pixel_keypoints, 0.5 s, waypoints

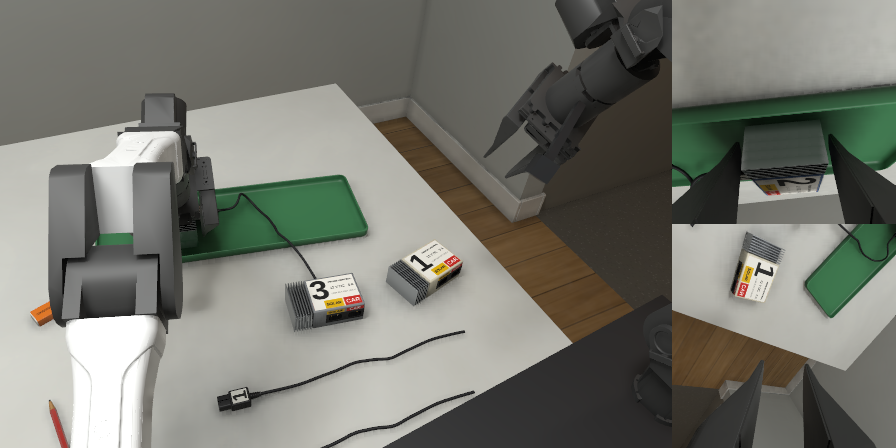R 206 -78 735, -34 31 89, -73 -68 -4, 34. L -243 16 908, -19 24 95, -97 12 -23, 75. Camera 667, 7 -73 -68

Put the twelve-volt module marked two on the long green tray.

R729337500 L335476485308514486372503486
